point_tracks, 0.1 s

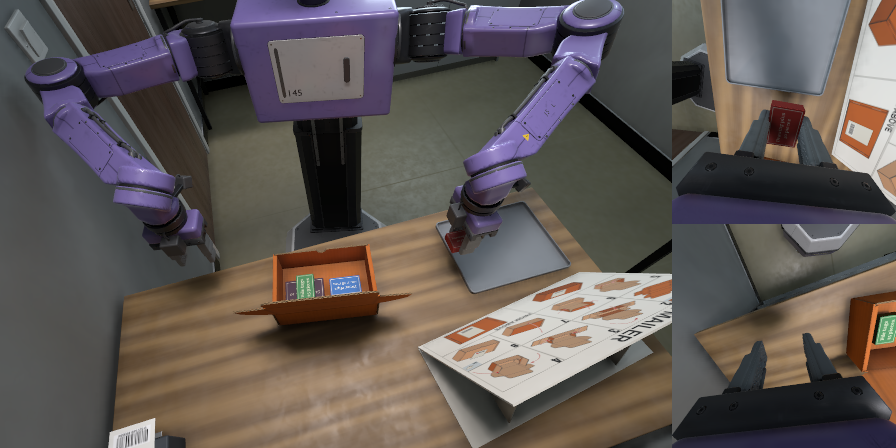R -289 66 709, 5 57 82, 99 -13 3, 50. L 262 31 710, 6 57 82, 21 80 -56, 39. Base. Camera 1579, -5 -57 -82
0: (169.5, 221.5, 0.611)
1: (178.4, 257.2, 0.708)
2: (212.3, 252.8, 0.710)
10: (477.2, 202.5, 0.611)
11: (467.2, 250.0, 0.693)
12: (455.2, 226.6, 0.727)
base: (0.000, 0.000, 0.000)

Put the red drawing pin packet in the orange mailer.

0: (169.2, 221.5, 0.611)
1: (178.2, 257.2, 0.708)
2: (212.2, 252.7, 0.710)
10: (439.8, 213.9, 0.601)
11: (432.6, 260.5, 0.683)
12: (423.6, 237.1, 0.716)
